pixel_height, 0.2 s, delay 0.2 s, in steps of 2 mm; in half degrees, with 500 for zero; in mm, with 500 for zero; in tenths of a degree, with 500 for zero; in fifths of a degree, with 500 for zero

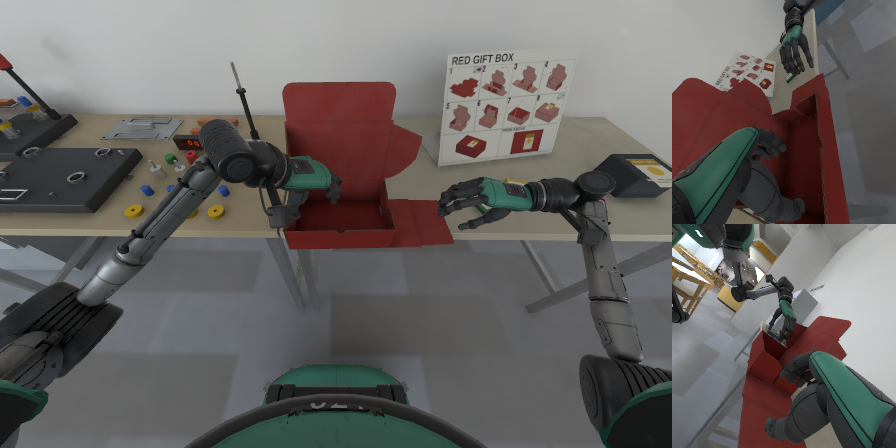R 269 398 316, -57 82 9, -81 -57 12, 59, tips 15 10 125, 21 84 126, 4 84 125, -13 84 122, -28 87 109. L -44 355 318, -4 98 19, -86 6 -51, 70, tips 15 -4 124, 21 -90 125, 4 -89 125, -12 -90 122, -27 -91 108. Base. Head 0 45. Camera 1275, 0 80 60, 100 0 0

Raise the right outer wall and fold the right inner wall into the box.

R468245426512519519501i500500500m500500500r500501500 L319210430503517506501i501501499m500501500r500499500l500500500
